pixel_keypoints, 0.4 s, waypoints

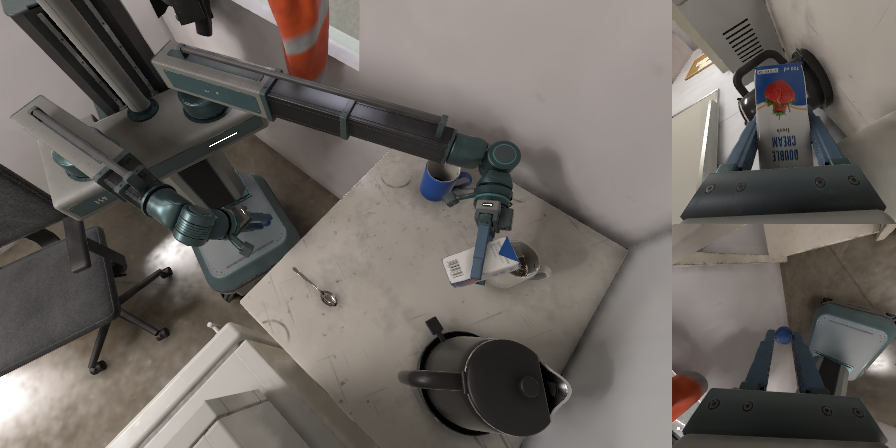R -195 -6 831, 35 -4 94, -71 64 29, 26. L 268 97 582, -26 94 -20, 49 31 81, 54. Camera 1585, -6 -42 -90

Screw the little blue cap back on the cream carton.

R398497500431488501422501498 L651486500643580496638570504
